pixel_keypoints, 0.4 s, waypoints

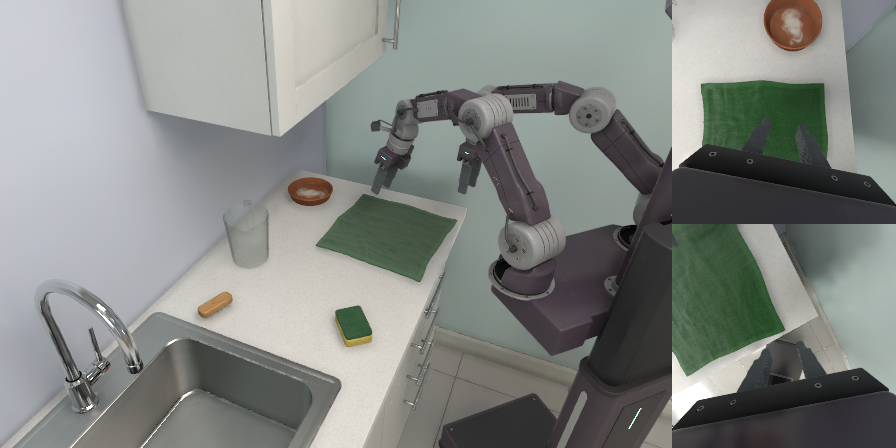R 382 -112 1476, -4 80 59, 66 -43 62, 43. L 134 -112 1498, -24 69 68, 66 -40 64, 43. Camera 896, 0 -82 -58

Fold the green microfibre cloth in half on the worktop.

R627403518616462518622449516 L558390562545425557538437561
